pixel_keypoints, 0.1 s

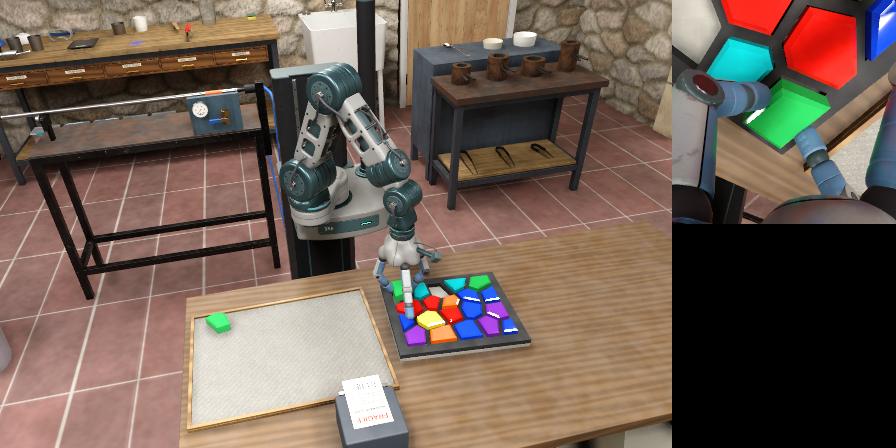R 165 158 1335, 5 83 55, -100 8 -3, 35, tips 0 -28 157, 119 0 143, 0 26 157, -123 0 139. Base. Camera 1729, -5 -83 -55

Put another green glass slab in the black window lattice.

R564536501571591501556593501t500518493i500500500m500470483r500500500 B500500500
